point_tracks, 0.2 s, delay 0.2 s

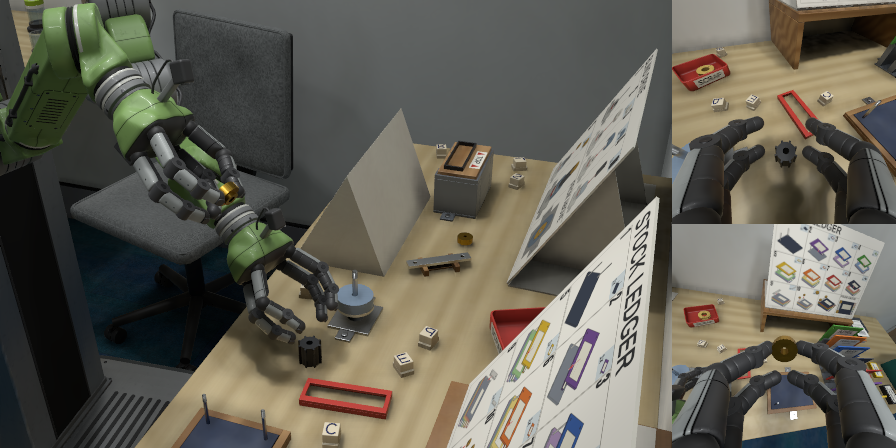R -134 -25 890, 66 74 -15, -44 21 -87, 22, tips 19 -18 147, 18 20 147, -18 11 144, -18 -11 144. L -37 127 1093, 61 77 -20, -69 39 -61, 45, tips 18 31 147, 18 -30 147, -18 -30 147, -18 30 147. Base. Camera 741, -3 -86 -51
0: (146.9, 122.1, 0.908)
1: (224.7, 196.8, 0.908)
2: (203.3, 203.7, 0.872)
3: (0.019, -0.018, 0.147)
4: (0.018, 0.020, 0.147)
5: (-0.018, 0.011, 0.144)
6: (-0.018, -0.011, 0.144)
10: (255.3, 248.6, 1.117)
11: (290.2, 328.1, 1.073)
12: (324.3, 305.8, 1.113)
13: (0.018, 0.031, 0.147)
14: (0.018, -0.030, 0.147)
15: (-0.018, -0.030, 0.147)
16: (-0.018, 0.030, 0.147)
base: (0.000, 0.000, 0.000)

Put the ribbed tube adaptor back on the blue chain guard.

0: (146.8, 121.8, 0.908)
1: (221.1, 197.5, 0.902)
2: (207.3, 202.0, 0.878)
3: (0.019, -0.015, 0.146)
4: (0.018, 0.016, 0.146)
5: (-0.018, 0.016, 0.145)
6: (-0.018, -0.017, 0.145)
10: (254.2, 251.7, 1.114)
11: (288.6, 331.9, 1.070)
12: (323.4, 309.2, 1.111)
14: (0.018, -0.031, 0.147)
15: (-0.018, -0.031, 0.147)
16: (-0.018, 0.031, 0.147)
